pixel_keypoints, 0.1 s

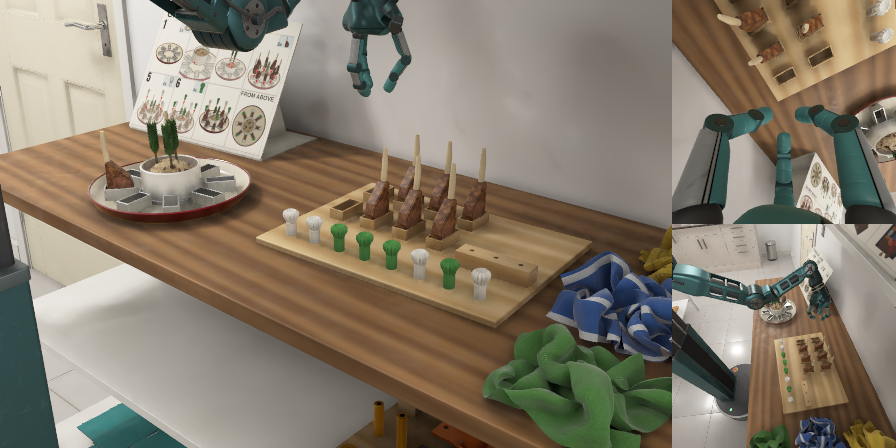R 65 -241 1386, 5 89 45, -99 -2 14, 32, tips 0 -24 152, 21 12 153, -21 12 153. Base. Camera 1415, -1 -92 -40

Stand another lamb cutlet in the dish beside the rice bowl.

R563207486583310487551310493t500500500i500500500m500500500 B500500500
